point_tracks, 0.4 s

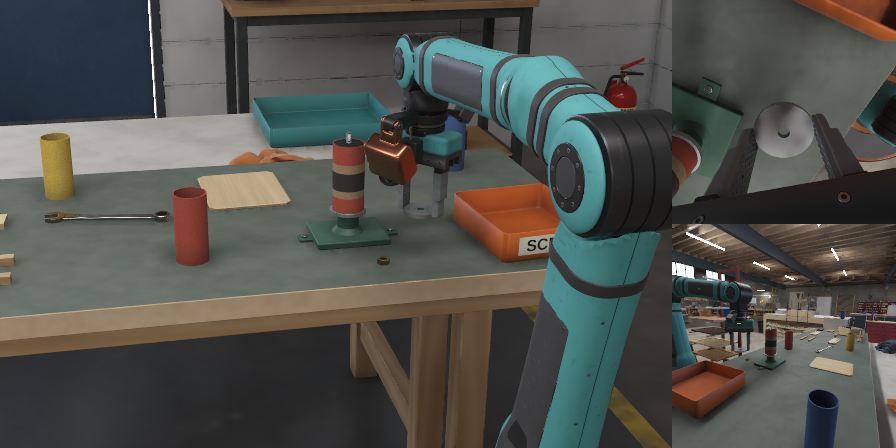R 131 -30 1580, -1 93 37, 79 23 -57, 52. Camera 1537, 1 -93 -37
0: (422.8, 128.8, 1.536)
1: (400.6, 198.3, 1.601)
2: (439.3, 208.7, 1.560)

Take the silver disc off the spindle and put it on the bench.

0: (433.1, 173.6, 1.552)
1: (413.3, 241.4, 1.614)
2: (446.8, 251.2, 1.578)
